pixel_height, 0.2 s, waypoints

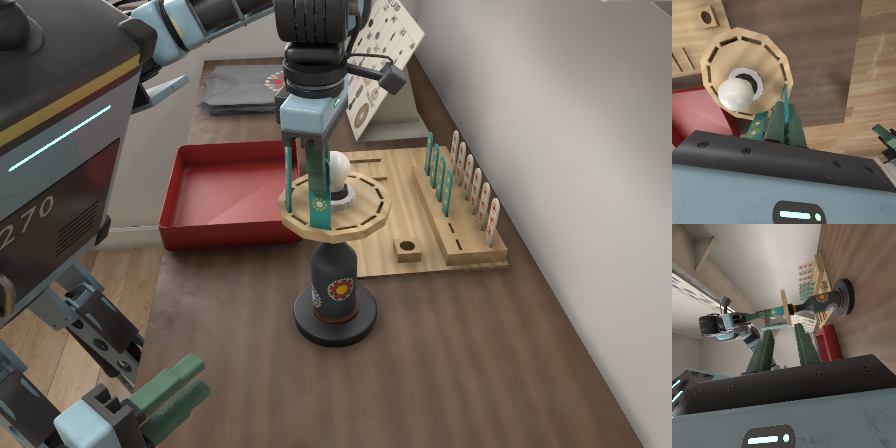R -146 466 353, 61 1 79, 0 100 -1, 30. L -24 382 592, 0 100 0, -27 0 -96, 3. Base. Camera 695, 0 61 79, 100 1 0

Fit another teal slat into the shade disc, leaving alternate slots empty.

R191380230500500499500 L318178314500501500505 B500500500
